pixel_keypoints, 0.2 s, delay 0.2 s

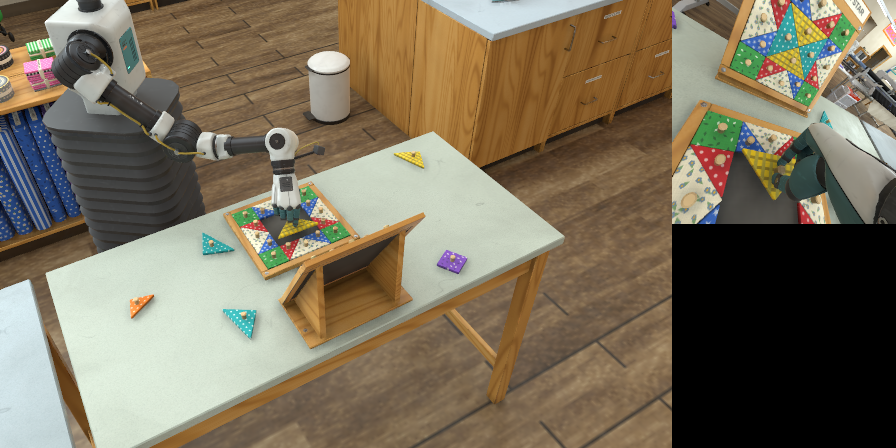R -115 -10 1669, 2 74 68, 13 67 -73, 3, tips 15 32 125, 16 56 126, 7 44 67, -10 41 60, -22 40 54. Base. Camera 1182, -2 -74 -68

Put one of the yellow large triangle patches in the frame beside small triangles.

R455444501458491499458496503t500507498i501493498m500500500r500500500l500500500 B500500500
